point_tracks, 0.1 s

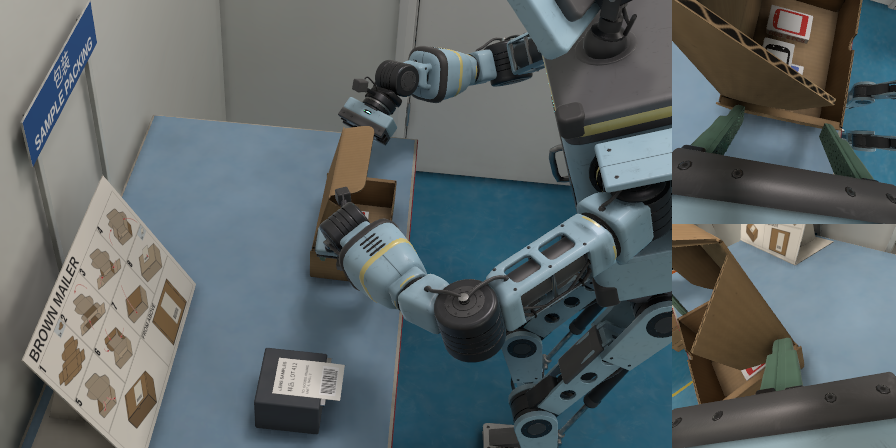R 13 -135 2061, -55 82 -15, -79 -46 41, 0. L 25 63 1902, 4 26 96, 99 12 -7, 90. Base. Camera 1435, 3 -72 -69
0: (373.0, 110.9, 2.079)
1: (344.9, 159.7, 2.057)
2: (337.3, 155.5, 2.065)
10: (346.8, 240.8, 1.786)
11: (377.1, 259.8, 1.898)
12: (319.8, 252.9, 1.906)
base: (0.000, 0.000, 0.000)

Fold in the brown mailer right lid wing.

0: (376.9, 120.1, 2.059)
1: (349.2, 169.7, 2.036)
2: (341.3, 165.5, 2.044)
10: (347.8, 245.4, 1.798)
11: (377.2, 265.4, 1.910)
12: (320.1, 258.5, 1.916)
